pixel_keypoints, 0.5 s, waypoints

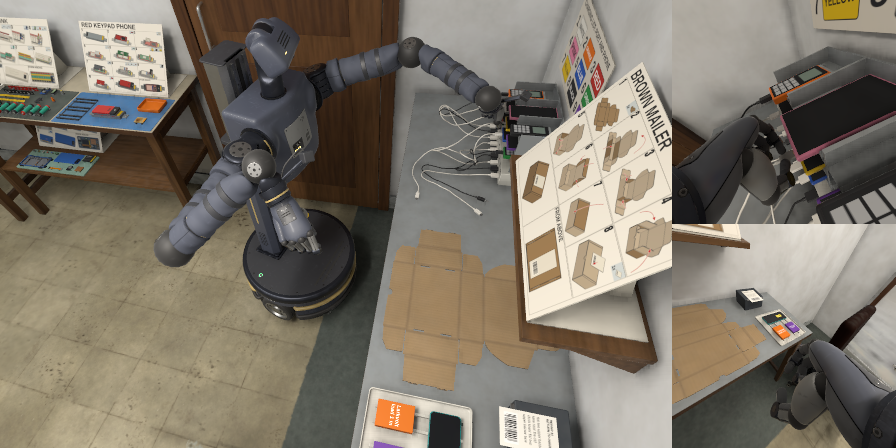R -45 43 957, 38 50 78, 30 73 -62, 13, tips 17 28 106, 17 67 108, 6 43 74, -10 40 66, -22 39 60. L 557 -340 1392, 37 59 72, -22 81 -55, 2, tips 18 -34 107, 18 -57 108, 7 -45 63, -10 -43 56, -22 -42 51. Base. Camera 1804, -6 -63 -77

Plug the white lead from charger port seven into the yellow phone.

R457487501479517503484536498t500499500i500501499m500500499r500500500l500500500 L660309500663353502663349498t503478486i505520485m500500500r500500500l500500500 B500500500
